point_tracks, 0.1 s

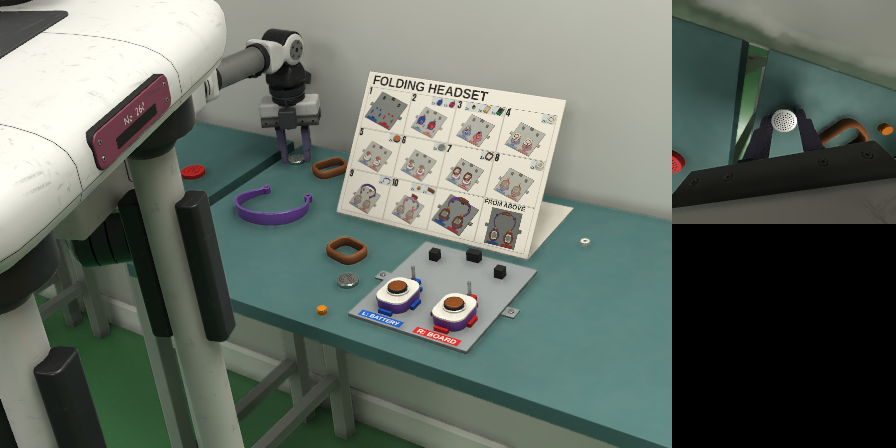R -79 -135 1867, 10 87 49, 99 -4 -14, 34. Base. Camera 1546, -10 -86 -49
0: (287.7, 98.3, 1.808)
1: (281.8, 155.4, 1.870)
2: (308.6, 154.1, 1.863)
base: (0.000, 0.000, 0.000)

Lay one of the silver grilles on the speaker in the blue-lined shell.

0: (287.0, 93.9, 1.803)
1: (282.0, 151.2, 1.865)
2: (307.3, 150.0, 1.859)
